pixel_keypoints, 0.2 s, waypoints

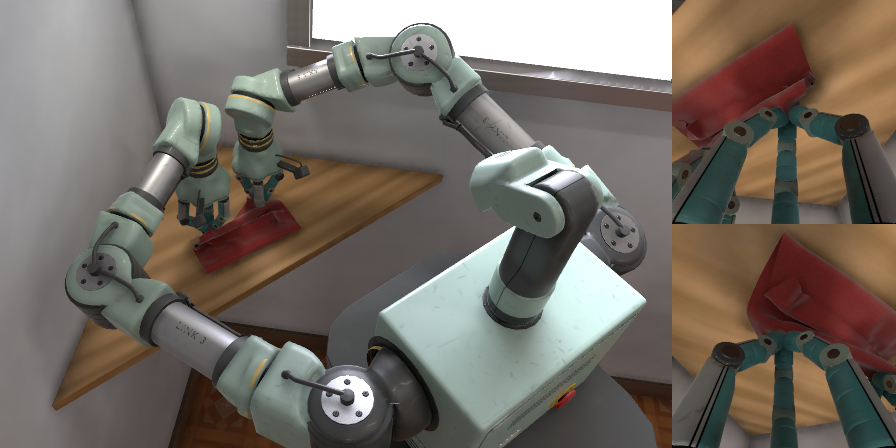R -144 -53 1231, -4 61 79, -83 42 -37, 0, tips 0 -8 148, 6 4 148, -7 4 148. L -229 -4 1178, -4 61 79, -83 41 -37, 0, tips 0 14 146, 4 -1 148, -6 0 149. Base. Camera 1858, 4 -61 -79

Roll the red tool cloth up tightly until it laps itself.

R416383505424444506414450506t500503497i493495496m508496496 L359415518359486515375476518t500488494i479510486m523510485
